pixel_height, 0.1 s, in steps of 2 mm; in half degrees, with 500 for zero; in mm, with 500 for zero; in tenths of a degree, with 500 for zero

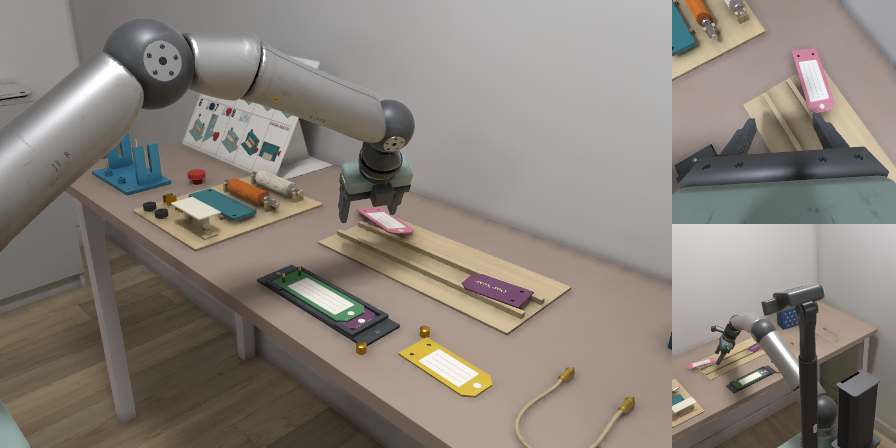R 57 435 1001, -9 84 53, 96 -6 27, 81. Base. Camera 1315, 0 42 91, 100 0 0

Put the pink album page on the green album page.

R378205439512509507500 B500500500
